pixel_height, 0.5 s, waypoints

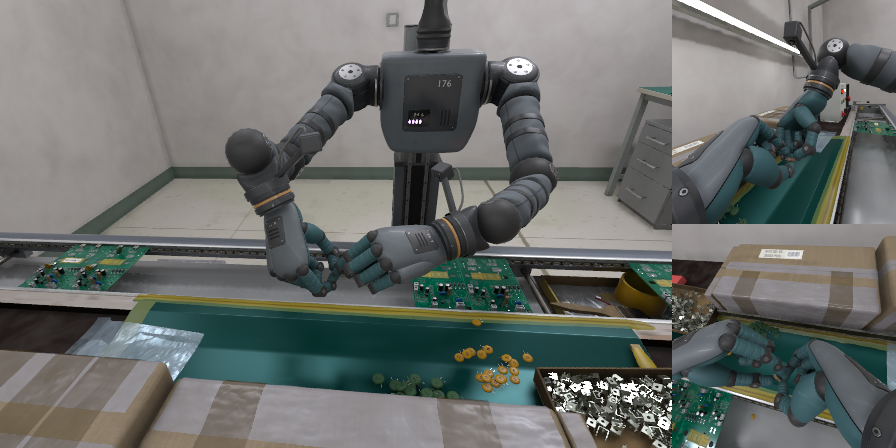R -12 328 420, 61 75 25, -16 43 -89, 0, tips 18 38 106, 19 53 108, 7 44 67, -10 41 60, -21 40 54. L 2 311 410, -73 66 18, 61 52 60, 4, tips 14 -33 125, 16 -61 126, 7 -44 74, -9 -40 66, -21 -39 59. Camera 447, -2 49 87, 100 4 0

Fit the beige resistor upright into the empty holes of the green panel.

R336275119500500500501t500503499i501497498m500500499r500500500l501501500 L345270136500500500496t501491499i501511498m500500499r500500500l500500500
